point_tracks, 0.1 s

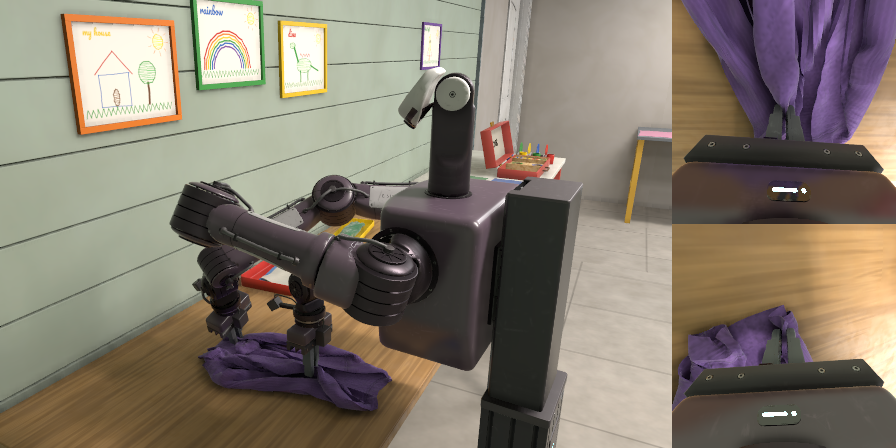R -250 282 1359, 4 74 67, 50 -60 62, 9. L -55 321 1205, 1 94 34, 51 -29 81, 5. Base. Camera 1486, 0 -95 -31
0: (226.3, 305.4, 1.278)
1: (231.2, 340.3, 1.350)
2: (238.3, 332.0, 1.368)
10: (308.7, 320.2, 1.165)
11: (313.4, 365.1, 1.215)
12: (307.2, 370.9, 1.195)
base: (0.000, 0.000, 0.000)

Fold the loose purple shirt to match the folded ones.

0: (226.4, 305.3, 1.278)
1: (230.6, 340.9, 1.348)
2: (239.0, 331.0, 1.369)
10: (308.7, 320.3, 1.165)
11: (315.8, 363.0, 1.223)
12: (304.8, 373.2, 1.187)
